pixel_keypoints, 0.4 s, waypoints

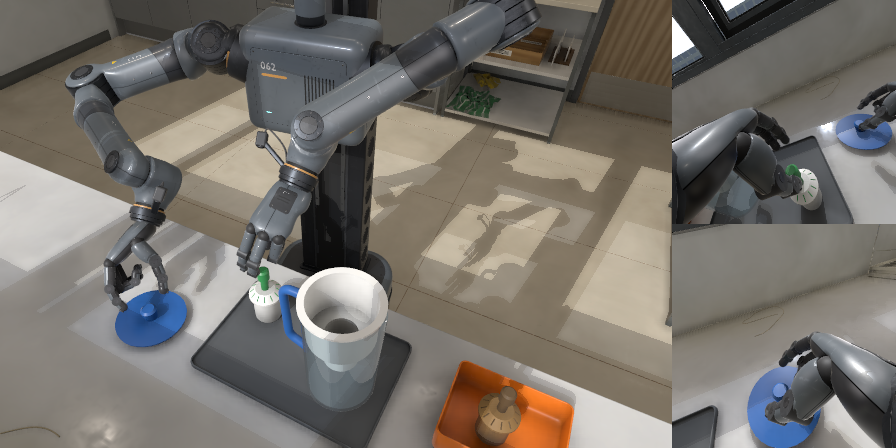R -356 131 890, 38 92 3, -89 37 -26, 37, tips 17 10 123, 27 83 125, 6 44 75, -13 40 67. L -132 52 828, -26 74 62, 31 -54 78, 51, tips 17 -13 124, 27 -80 125, 6 -80 125, -13 -40 66. Camera 765, 0 -73 -68

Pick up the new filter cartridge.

R281514500323594500289615499t500500500i500500500m500500500r500500500 L431465506431531502414565507t500500500i500500500m500500500r500499499
